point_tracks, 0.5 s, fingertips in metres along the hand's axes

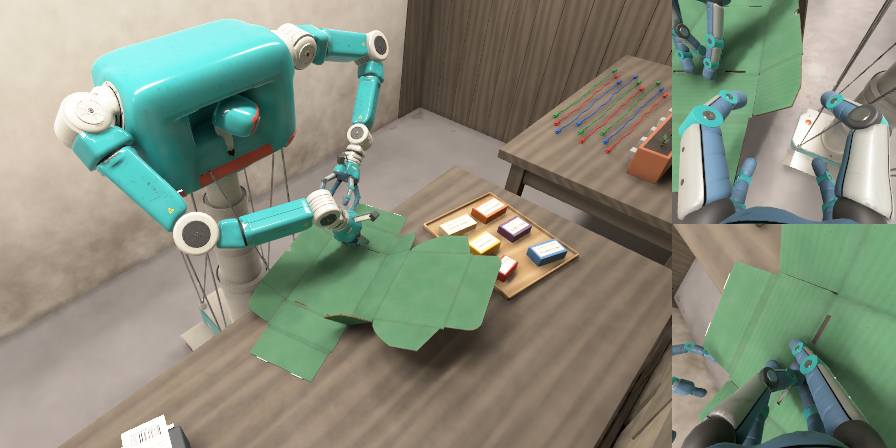R 66 35 1248, 46 33 83, -59 81 0, 0, tips 0 19 111, 18 0 131, 0 19 128, -18 0 130. L 2 -65 1365, -33 93 -14, -83 -36 -42, 98, tips 0 56 123, 56 0 123, 0 -56 123, -56 0 123. Base. Camera 1676, -2 -74 -67
0: (339.5, 221.0, 1.149)
1: (361.2, 232.7, 1.248)
2: (356.9, 238.6, 1.248)
3 thumb: (0.000, 0.019, 0.111)
4 index: (0.018, 0.000, 0.131)
5 middle: (0.000, 0.019, 0.128)
6 ring: (-0.018, 0.000, 0.130)
10: (349.0, 164.7, 1.381)
11: (319.1, 193.6, 1.340)
12: (351.9, 208.7, 1.389)
13 thumb: (0.000, 0.056, 0.123)
14 index: (0.056, 0.000, 0.123)
15 middle: (0.000, -0.056, 0.123)
16 ring: (-0.056, 0.000, 0.123)
base: (0.000, 0.000, 0.000)

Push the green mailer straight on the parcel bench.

0: (339.1, 221.8, 1.150)
1: (360.7, 233.4, 1.249)
2: (356.4, 239.3, 1.249)
3 thumb: (0.000, 0.019, 0.110)
5 middle: (0.000, 0.017, 0.128)
6 ring: (-0.018, 0.000, 0.131)
10: (365.0, 164.6, 1.378)
11: (329.7, 189.2, 1.351)
12: (362.2, 208.8, 1.386)
16 ring: (-0.056, 0.000, 0.124)
